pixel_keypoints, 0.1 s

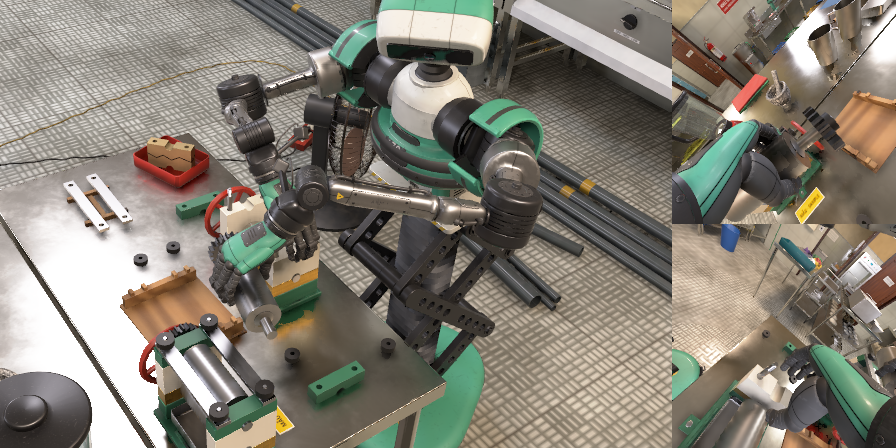R -79 34 1598, -5 78 62, 68 48 -55, 60, tips 15 9 125, 21 84 126, 4 84 125, -13 85 121, -28 87 109. L -154 102 1379, -7 78 62, 94 -16 30, 40, tips 19 -18 124, 21 -74 125, 4 -72 126, -13 -74 122, -28 -77 109. Base. Camera 1183, 7 -78 -62

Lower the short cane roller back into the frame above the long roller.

R460446499445505500474538498t500500500i500501500m500500500r500500500l500500500 L408501498421582497394588500t502449477i499531490m501516494r500507498l501503500 B500500500
